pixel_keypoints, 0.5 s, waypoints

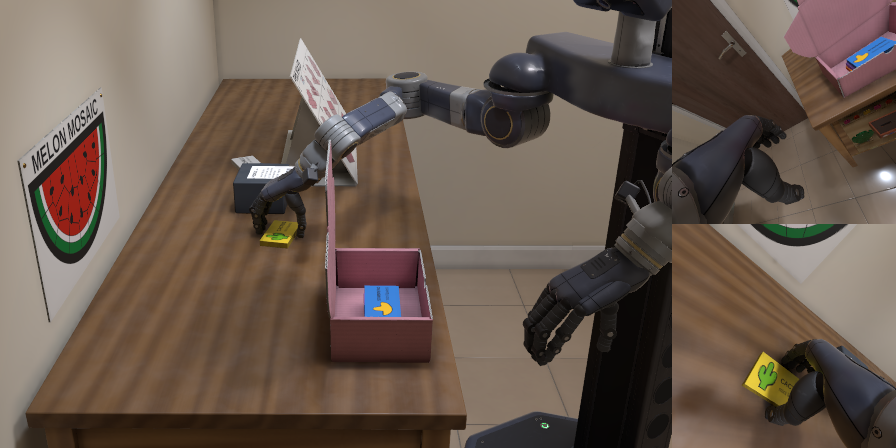R -113 11 1561, -1 87 49, -98 -11 19, 69, tips 15 6 125, 21 90 126, 4 90 126, -12 90 122, -28 92 108. L 295 151 966, -3 91 42, 99 -3 12, 76, tips 15 -2 124, 21 -92 126, 4 -93 126, -12 -93 122, -28 -94 107. Base. Camera 1464, -1 -91 -42

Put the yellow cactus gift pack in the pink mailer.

R442428500464510501425504500t500498499i500498500m500499500r500497500l500498501 L746551500767674500693679500t500500500i500500500m500500500r500500500l500500500 B500500500
